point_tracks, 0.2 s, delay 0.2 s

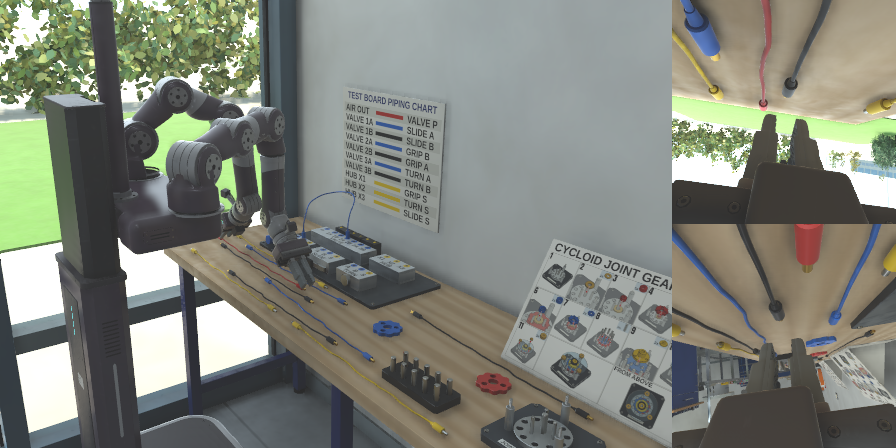R -80 158 1814, 44 81 -39, 81 -18 55, 16. L -368 29 2197, -46 41 79, -81 17 -56, 16. Base. Camera 1517, 1 -95 -31
0: (287.5, 244.6, 1.861)
1: (300.2, 282.0, 1.804)
2: (311.1, 279.0, 1.824)
10: (236.4, 216.6, 2.103)
11: (219.1, 232.7, 2.187)
12: (229.0, 230.8, 2.208)
base: (0.000, 0.000, 0.000)

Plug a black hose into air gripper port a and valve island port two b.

0: (287.8, 253.0, 1.867)
1: (300.5, 290.5, 1.811)
2: (311.4, 287.4, 1.831)
10: (236.7, 224.1, 2.112)
11: (219.6, 239.9, 2.196)
12: (229.4, 237.9, 2.217)
